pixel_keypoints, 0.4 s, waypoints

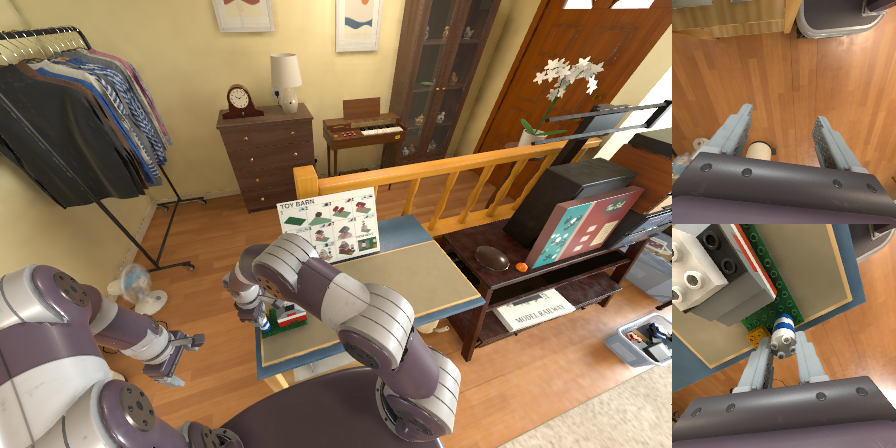R -247 303 728, -1 72 69, -1 69 -72, 30. L -425 396 629, 0 73 68, 3 68 -73, 76. Base. Camera 821, 0 -73 -69

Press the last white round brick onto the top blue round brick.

R415613513425635496424644526 L326686500341739500357680500 B500500500
